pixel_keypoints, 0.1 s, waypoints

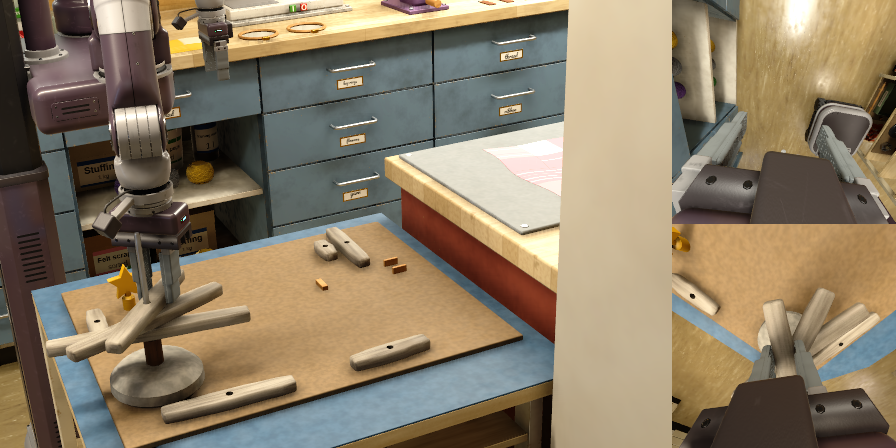R -240 90 1339, 5 92 39, 97 5 -24, 29. L -293 -378 2432, 5 92 40, 40 35 -85, 94. Base. Camera 737, -5 -92 -40

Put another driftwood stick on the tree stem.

R313476500302595501346600499 L376198500 B500500500
